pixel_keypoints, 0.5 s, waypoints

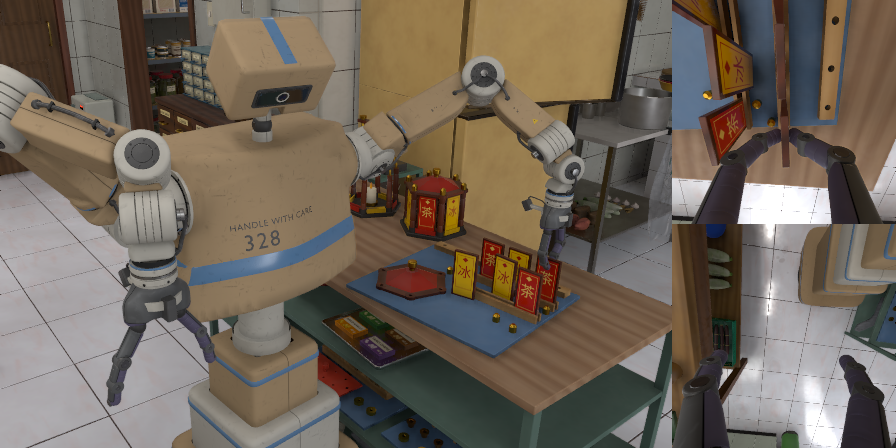R -239 208 922, -1 92 38, 74 -25 63, 126, tips 0 -74 146, 0 74 147. L 496 91 1542, -1 92 38, 71 -26 65, 2, tips 0 11 145, 0 -8 146. Base. Camera 790, 1 -92 -38

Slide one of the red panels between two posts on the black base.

R320608500280753500373692500 L723426476718499475714503478t500486493i500521489 B500500500
